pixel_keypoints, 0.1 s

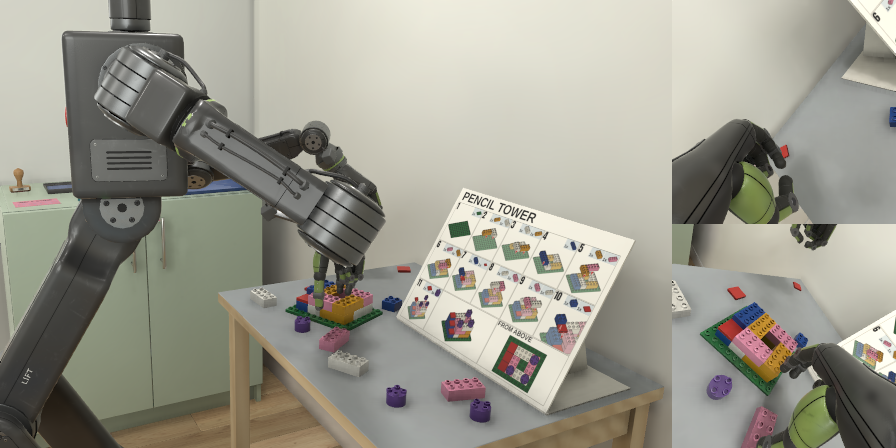R -7 135 1297, -3 97 26, 49 -21 85, 79, tips 15 0 124, 23 93 125, 6 94 125, -10 41 66, -21 39 59. L 55 -6 1604, -2 97 26, -99 2 -14, 2, tips 18 -35 107, 18 -60 108, 6 -43 74, -10 -40 66, -22 -39 60. Base. Camera 549, 3 -97 -26

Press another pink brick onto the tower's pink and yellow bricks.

R499531479485636480509612479t500500500i500500500m500500500r500500500l500500499 L524420500519495500526495500t500500500i500500500m500500500r500500500l500500500 B500500500
